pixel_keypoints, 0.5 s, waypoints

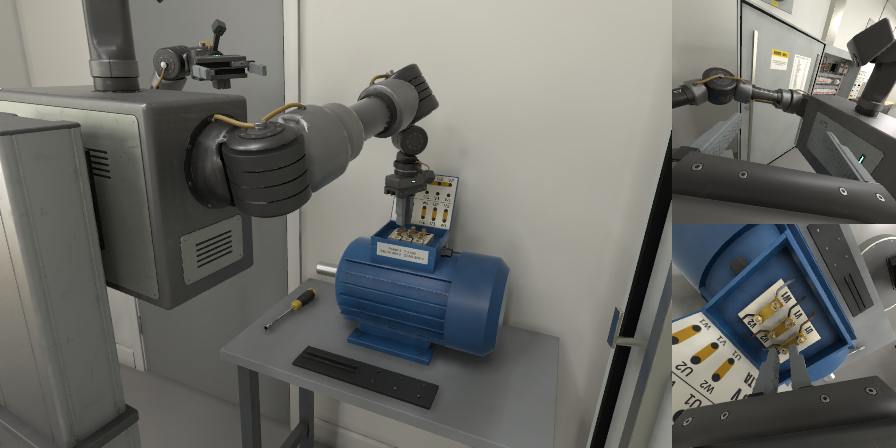R 175 -12 1200, -2 94 34, -75 21 -62, 15. L -209 -315 962, 53 36 -77, -85 22 -48, 110. Base. Camera 701, 2 -94 -33

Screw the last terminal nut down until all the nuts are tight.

R568431504570496504561500503 L380264499 B500500500
